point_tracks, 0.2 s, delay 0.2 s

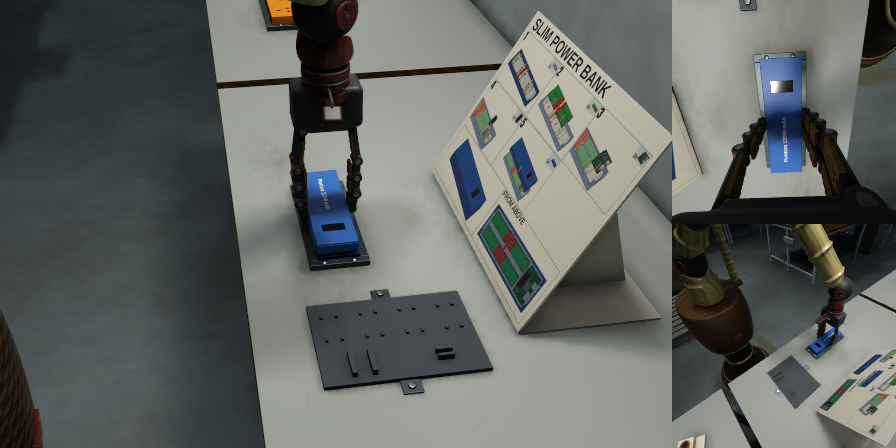R -13 -35 1224, 0 84 55, -99 9 -13, 55. Camera 683, 0 -84 -55
0: (325.0, 121.6, 1.158)
1: (352.3, 196.2, 1.229)
2: (299.4, 200.7, 1.219)

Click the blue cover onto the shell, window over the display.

0: (323.8, 129.7, 1.164)
1: (348.7, 203.6, 1.234)
2: (301.1, 207.9, 1.225)
